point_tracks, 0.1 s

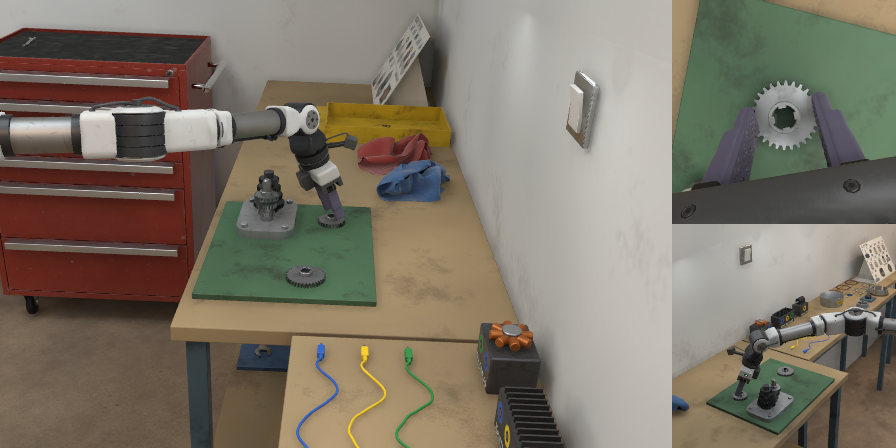R -6 -33 1619, 30 79 54, 45 38 -81, 44. Camera 699, 4 -91 -42
0: (314.4, 161.2, 1.555)
1: (325.6, 202.4, 1.645)
2: (338.6, 213.2, 1.593)

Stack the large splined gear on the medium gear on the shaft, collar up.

0: (313.3, 164.7, 1.559)
1: (325.1, 206.1, 1.646)
2: (336.9, 216.0, 1.600)
